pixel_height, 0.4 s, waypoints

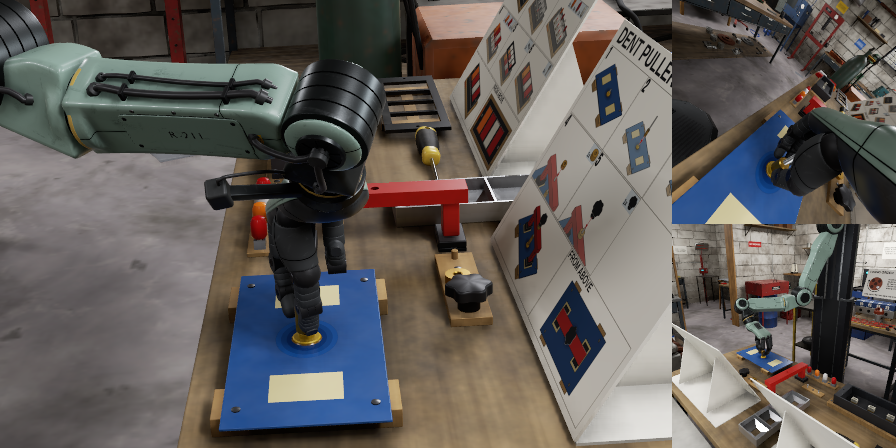R -56 477 908, 1 100 0, -20 0 98, 16, tips 19 38 149, 31 73 150, 8 73 150, -14 48 80. Camera 534, -2 39 92, 100 5 0

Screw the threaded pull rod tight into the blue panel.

R304306058500488501494t500504500i499497500m500497500r500500500
